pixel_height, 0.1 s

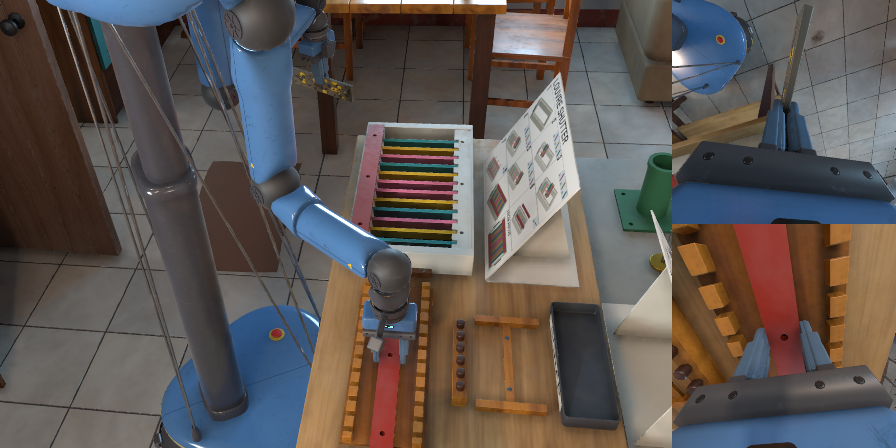R 42 1092 856, 0 100 0, -99 0 14, 40. L -93 973 1688, 4 100 4, 59 -6 81, 7. Base. Camera 1118, -4 66 75, 100 6 0

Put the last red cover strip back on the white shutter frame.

R389347044500500500490 L320077145500500500493 B500500500
